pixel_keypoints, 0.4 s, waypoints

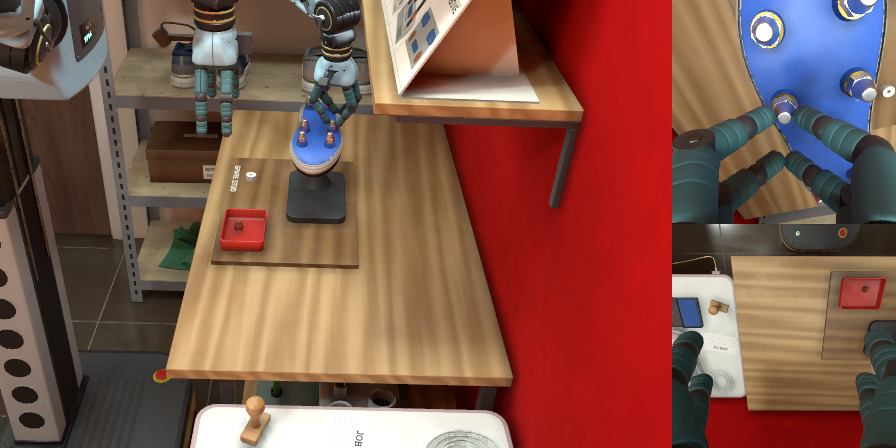R -183 -181 1165, -5 82 57, -2 -57 82, 112, tips 19 -66 131, 19 66 131, -19 66 131, -19 -66 131. L 0 -228 1553, -1 77 64, -95 -21 23, 13, tips 19 15 131, 19 -14 131, -19 -7 128, -19 8 128. Base. Camera 940, 5 -82 -57

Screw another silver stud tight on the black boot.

R379215500378355500387299500 L498255498482337487499330507t500506500i500493500m500487502r500511502 B500500500
